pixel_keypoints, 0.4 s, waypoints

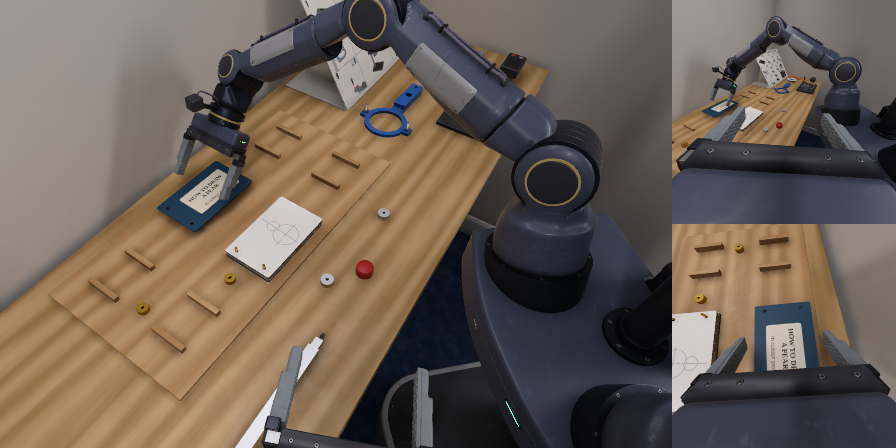R -266 -86 924, -40 89 22, -83 -45 33, 110. L 20 142 443, 15 -66 74, 99 16 -6, 110. Base. Camera 731, 4 -63 -77

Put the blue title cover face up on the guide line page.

R389365522393468522346427520 L502895500588739500454702500
